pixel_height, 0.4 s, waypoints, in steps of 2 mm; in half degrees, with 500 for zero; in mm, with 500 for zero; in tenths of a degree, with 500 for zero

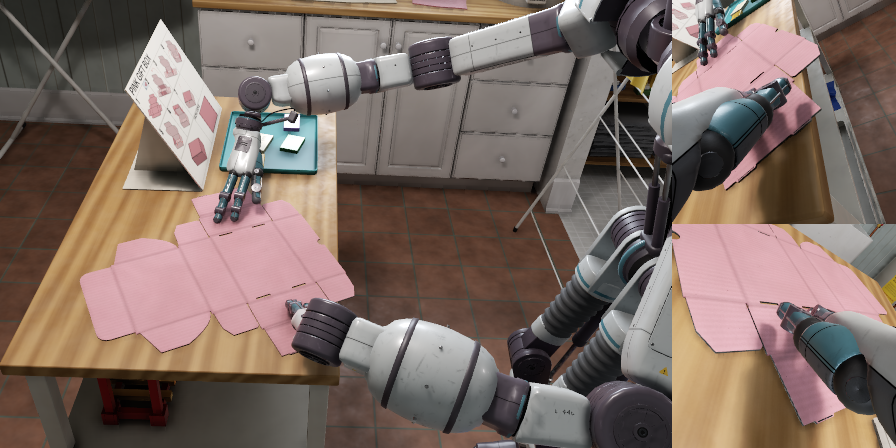R -164 950 1322, -1 100 -3, -26 -3 -96, 37, tips 73 128 92, 38 177 118, 3 193 121. L 14 949 809, -1 100 3, 27 3 -96, 37, tips 73 -128 92, 38 -177 121, 6 -193 122. Base. Camera 1772, 4 61 79, 100 -6 0

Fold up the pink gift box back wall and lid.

R272198410503499499496t499500500i499500500m505492510 L323372411497501499486t500500500i501500499m502508509 B500500500
